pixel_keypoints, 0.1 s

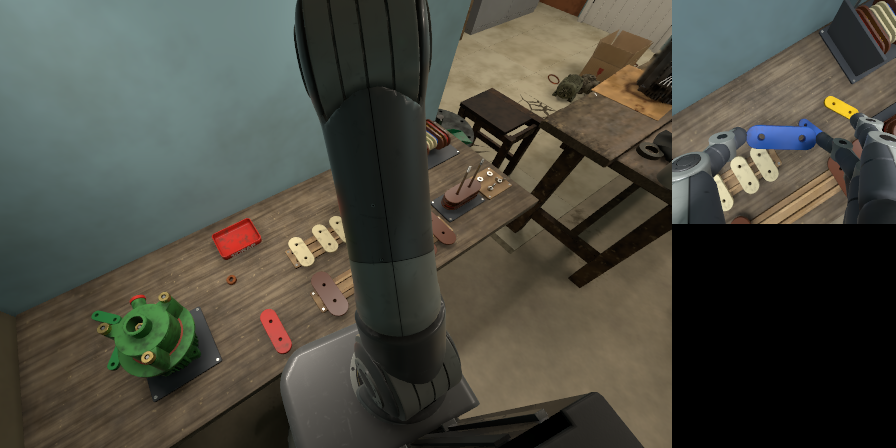R 69 -173 913, 1 26 97, 100 2 -2, 93, tips 0 -62 176, 30 95 177, 0 54 178, -30 94 176. Base. Head -23 55. Camera 853, 0 -58 -82

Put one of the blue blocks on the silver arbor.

R551373486526406485560404490t500509501i500500500m500484499r500501500 B500500500
